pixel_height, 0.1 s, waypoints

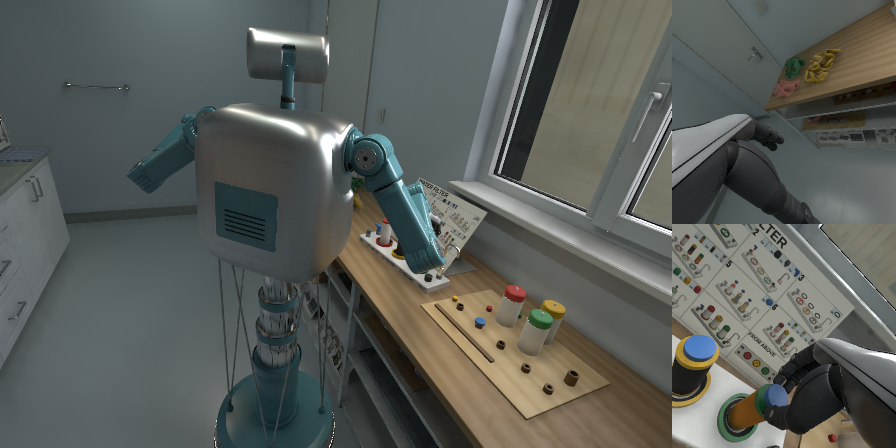R 381 582 1142, -1 100 1, 92 1 40, 26, tips 14 26 124, 23 67 125, 6 67 125. L -449 460 1407, 0 100 0, -38 0 -92, 96, tips 15 12 123, 21 -106 124, 4 -106 125. Base. Camera 741, 4 43 90, 100 -8 0

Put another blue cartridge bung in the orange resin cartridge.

R424240155499500499486t500505499i500497499m500497499 L219168281 B500500500
